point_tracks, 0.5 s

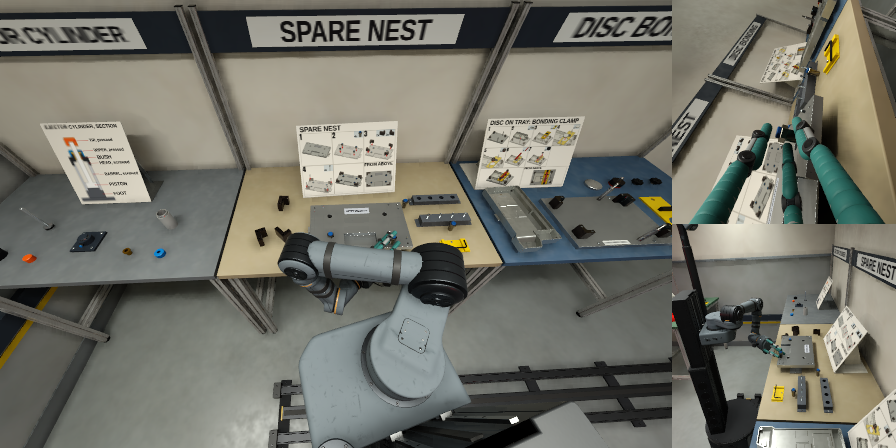R 198 52 853, 67 -58 46, 64 77 4, 38. Base. Head -17 52. Camera 786, 0 -62 -78
0: (370.5, 260.0, 0.798)
1: (385.8, 231.6, 0.852)
2: (396.2, 244.0, 0.854)
base: (0.000, 0.000, 0.000)
head: (-0.291, 0.901)

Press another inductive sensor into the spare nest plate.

0: (364.8, 264.6, 0.772)
1: (380.2, 234.0, 0.826)
2: (392.3, 248.7, 0.828)
